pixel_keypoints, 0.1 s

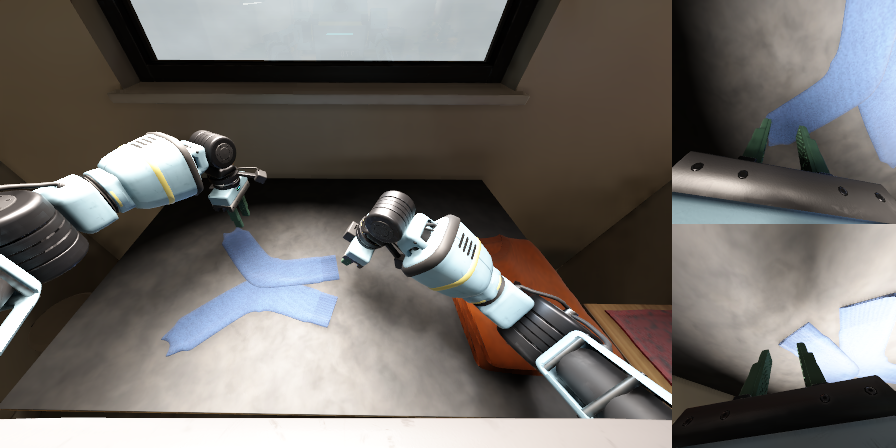R 36 76 575, -29 43 86, -45 73 -52, 36. L -268 -18 640, 0 69 72, -11 72 -69, 36. Base. Head 0 46. Camera 1343, 0 -70 -72

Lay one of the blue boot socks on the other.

R508502557504527539496552535 L387443531397503530407482527 B500500500 E500500
